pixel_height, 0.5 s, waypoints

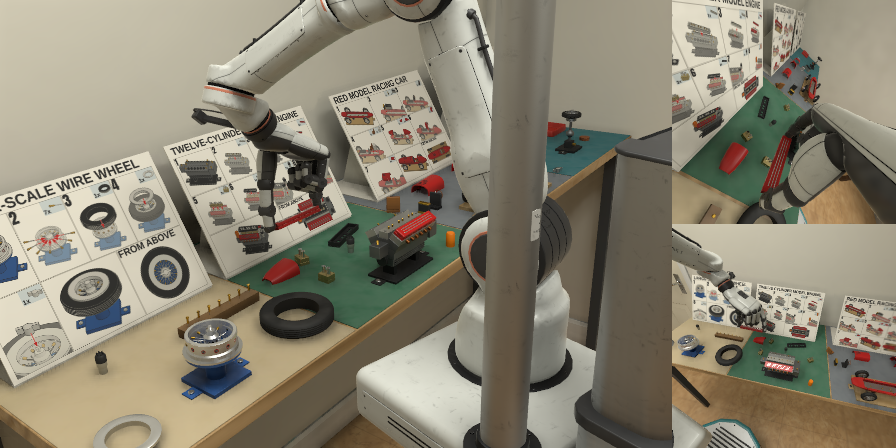R -103 479 1239, 4 100 -5, 64 1 77, 79, tips 22 -1 177, 21 134 179, 9 64 89, -14 61 80, -32 60 72. Base. Camera 641, -2 38 92, 100 5 0

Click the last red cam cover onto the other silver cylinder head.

R360195158490499487485t501523501i501476502m500500500r500500500l501500500 B500500500
